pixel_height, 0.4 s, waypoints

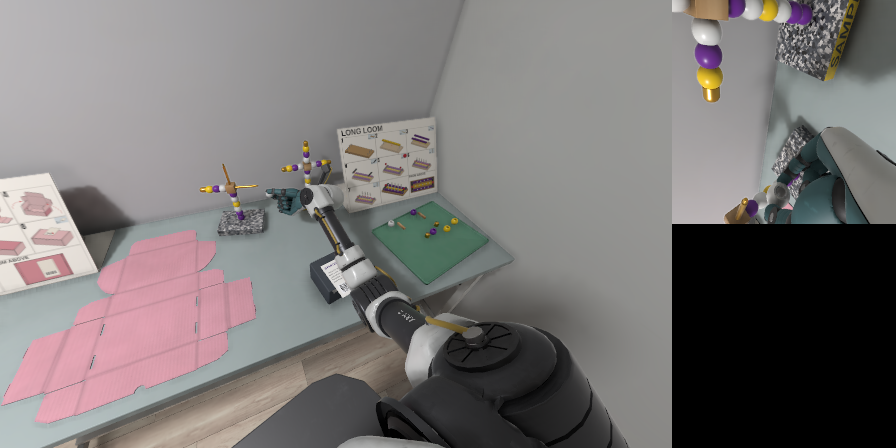R -198 472 614, -99 -11 13, -3 87 50, 10, tips 15 30 124, 15 64 125, 7 44 67, -10 41 60, -22 40 54. Base. Head -35 41. Camera 628, 3 70 71, 100 -4 0

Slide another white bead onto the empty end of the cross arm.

R267192158500500504490t500504499i500498499m499499503r500500503l501500502 B500500500 E500500
